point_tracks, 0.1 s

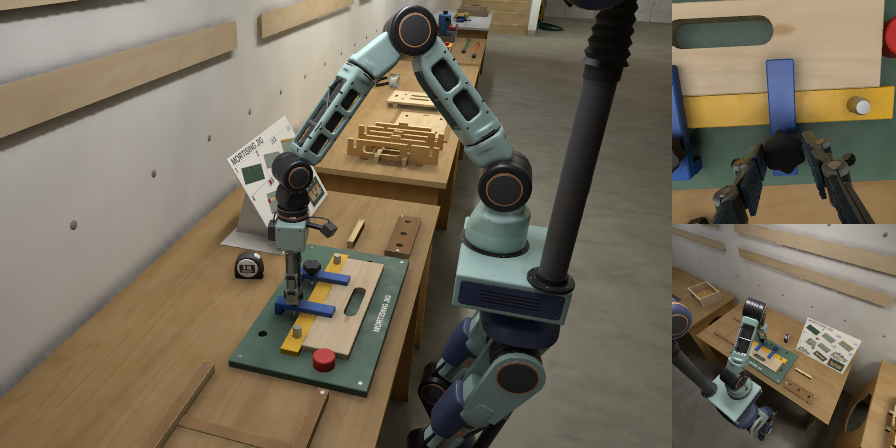R -94 145 1195, -2 89 46, -7 46 -89, 41. Base. Camera 1615, 2 -88 -47
0: (292.2, 241.0, 1.139)
1: (294.7, 280.3, 1.222)
2: (291.1, 295.8, 1.168)
base: (0.000, 0.000, 0.000)

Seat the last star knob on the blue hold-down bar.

0: (292.3, 240.9, 1.139)
1: (295.3, 281.4, 1.218)
2: (290.5, 294.3, 1.173)
